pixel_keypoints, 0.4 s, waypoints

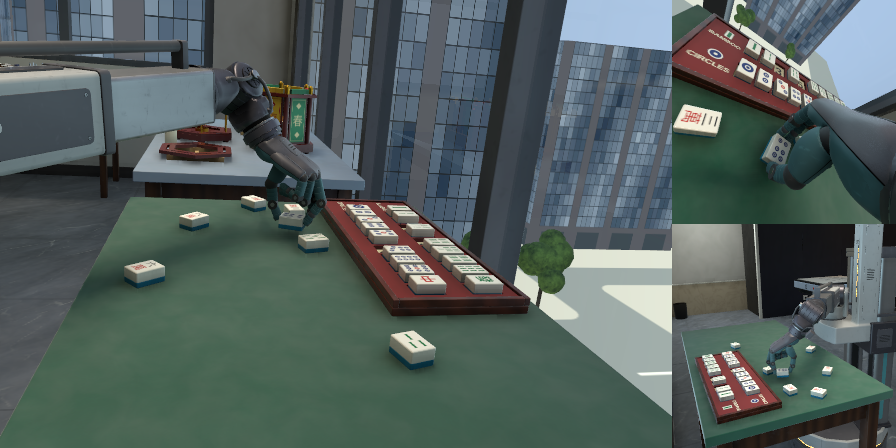R -70 -16 983, -10 96 28, 98 13 -12, 37, tips 15 18 122, 24 70 123, 6 70 123, -8 29 72, -16 31 62. Base. Camera 306, 9 -96 -28

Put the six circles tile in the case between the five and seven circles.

R494353463475461461501464467t501510498i500494499m500494498r500499494l500499496 B500500500
